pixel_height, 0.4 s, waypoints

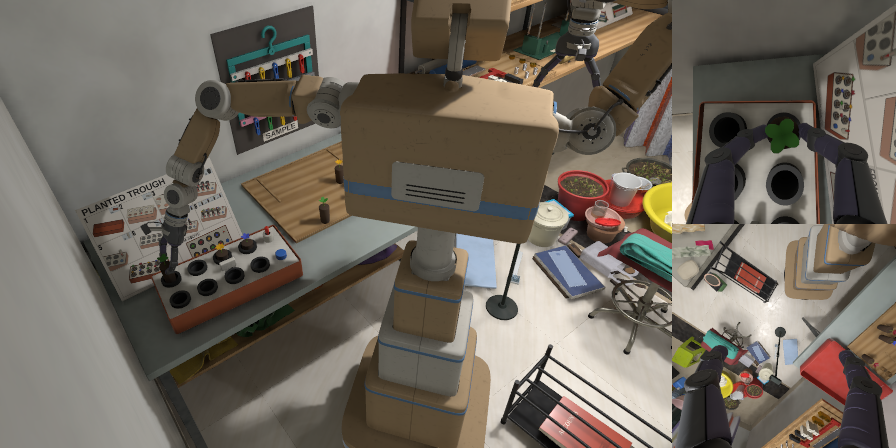R 547 599 1153, 0 100 0, -95 0 31, 126, tips 0 -74 146, 0 74 147. L -543 996 981, -37 90 -24, -54 0 84, 30, tips 0 23 146, 0 -24 146. Base. Camera 1127, -4 66 75, 100 5 0

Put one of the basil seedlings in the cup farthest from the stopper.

R564090528 L168272098500500500485t500489496i500517494 B500500500
